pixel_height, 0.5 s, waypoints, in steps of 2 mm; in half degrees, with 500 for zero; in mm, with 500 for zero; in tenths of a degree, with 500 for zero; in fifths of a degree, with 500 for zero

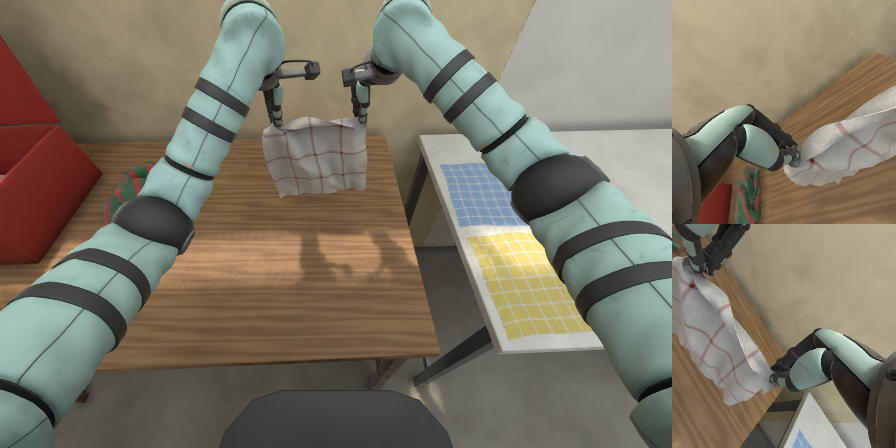R 49 307 519, 0 100 0, -30 0 95, 0, tips 12 31 105, 18 40 105, 4 39 104. L -121 307 510, 1 100 0, 25 0 -97, 0, tips 14 -29 104, 18 -40 105, 4 -36 104. Base. Head 0 46. Camera 1374, 0 79 61, 100 0 0

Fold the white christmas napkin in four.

R359114534t504528487i497482491m500492495 L276117534t502474488i497519490m500507496 B500500500
